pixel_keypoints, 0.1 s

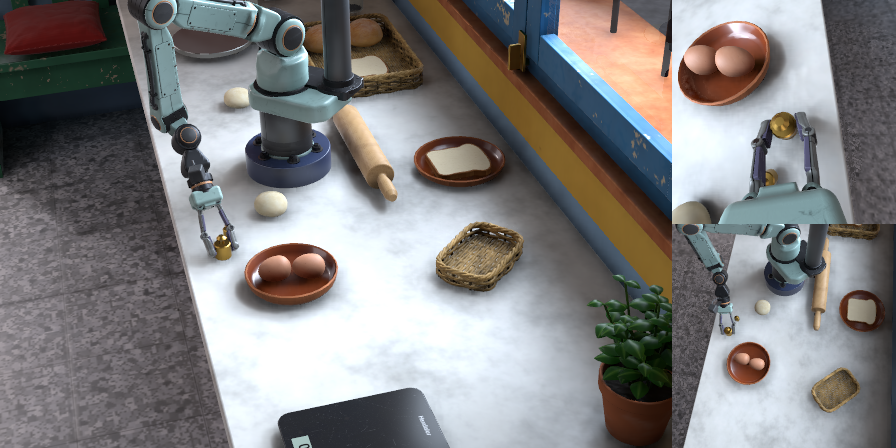R -202 36 1980, 33 93 -14, -90 27 -34, 30. Camera 1137, -4 -83 -55

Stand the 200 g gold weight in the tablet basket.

R364433499395523498374532500
